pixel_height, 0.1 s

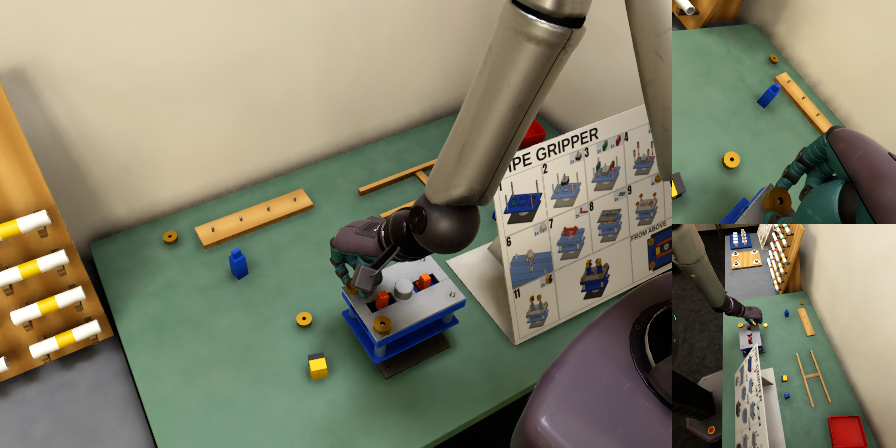R 29 682 516, 0 100 0, -72 0 69, 8, tips 15 31 124, 16 64 125, 7 44 71, -9 41 64, -21 40 58. Camera 807, 0 73 68, 100 0 0

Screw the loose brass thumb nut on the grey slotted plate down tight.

R354283125500513500492t503524490i504474489m500500497r500500498l501500498
